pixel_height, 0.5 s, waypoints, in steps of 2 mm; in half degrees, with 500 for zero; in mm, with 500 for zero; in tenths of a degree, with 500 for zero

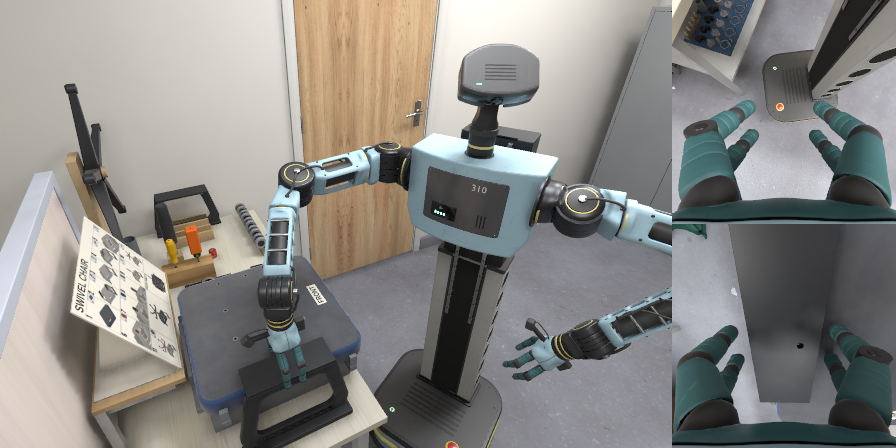R -132 756 603, 1 100 0, -45 0 89, 95, tips 18 -56 131, 19 56 131, -19 56 131, -19 -55 132. L 471 854 675, -39 83 40, 71 0 70, 60, tips 19 38 131, 19 -38 131, -19 -38 131, -19 38 131. Base. Camera 1635, -1 52 85, 100 2 0

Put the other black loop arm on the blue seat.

R285355450500500500499i500500500m500500500r500500500 L518360391500500500501t500500500i500499500m500499500r500500500 B500500500
